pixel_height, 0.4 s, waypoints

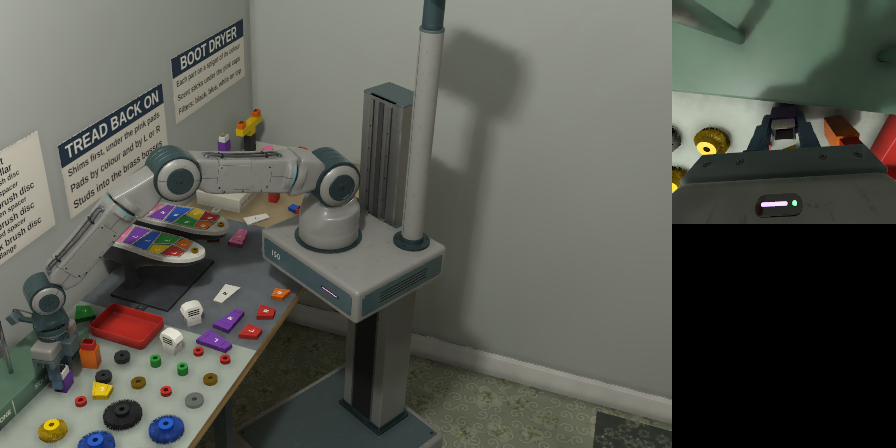R -560 1145 1209, 0 100 -1, 17 1 99, 34. Base. Camera 1174, 2 52 85, 100 -3 0

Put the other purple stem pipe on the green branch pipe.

R065353085501494500466 B500500500
